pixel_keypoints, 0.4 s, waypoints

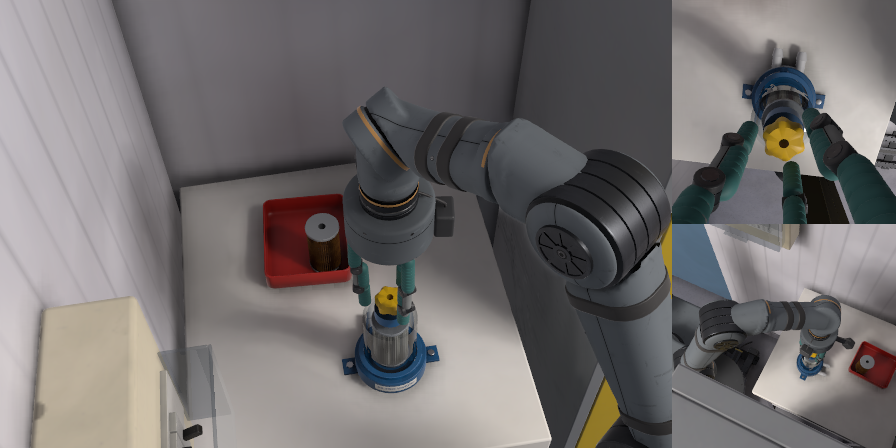R 68 91 1083, 6 60 80, 52 -70 49, 48. Camera 1089, -5 -61 -79

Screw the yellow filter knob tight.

R552487458529628451574529473
